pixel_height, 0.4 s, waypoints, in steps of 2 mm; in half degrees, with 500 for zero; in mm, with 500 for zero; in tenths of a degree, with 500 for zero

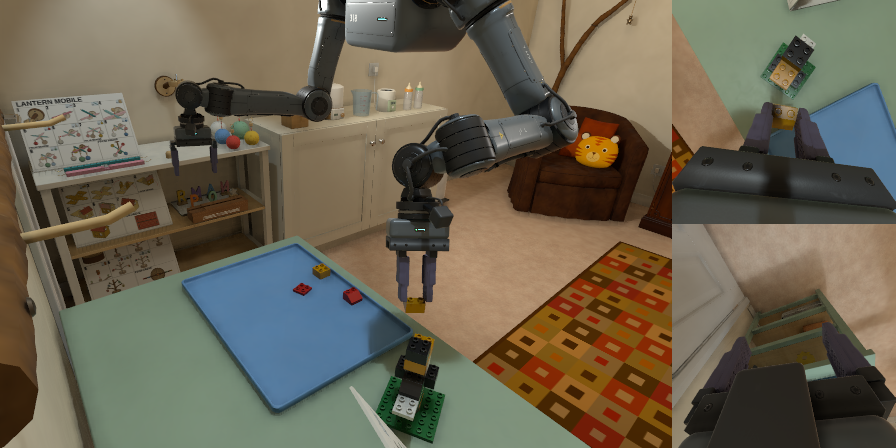R -397 414 1158, -2 100 -7, 90 5 44, 94. L 141 410 569, 1 92 -39, -100 0 -1, 30. Base. Camera 1357, 1 45 89, 100 -2 0

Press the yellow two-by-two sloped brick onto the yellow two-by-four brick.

R195169471 L426305480500544500486 B500500500
